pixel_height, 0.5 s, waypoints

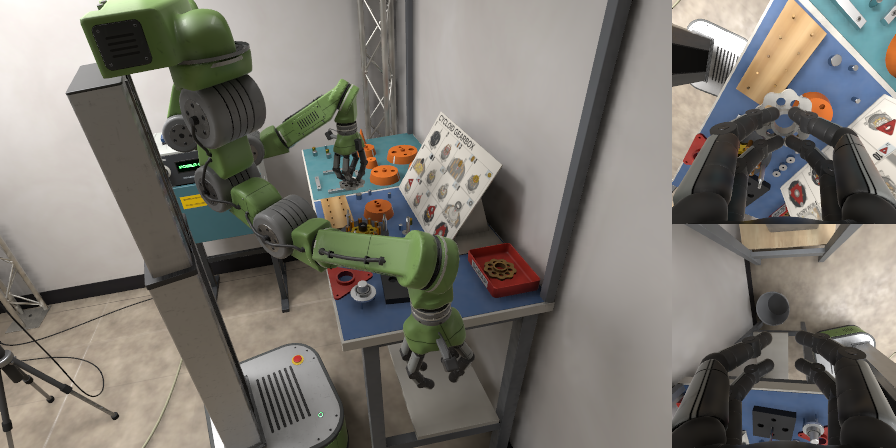R 110 628 454, 10 99 2, -98 10 -15, 25, tips 18 -20 146, 18 21 147, -18 21 147, -18 -20 147. L -15 601 1145, 0 100 1, 71 0 70, 9, tips 19 12 146, 18 -13 146, -18 -7 145, -18 10 146. Base. Camera 759, -6 56 83, 99 11 0

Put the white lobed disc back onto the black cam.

R437369131500500500500i500500500m500500500r500500500 L360204150499509500491t499493497i500512495m500509496r500489495 B500500500
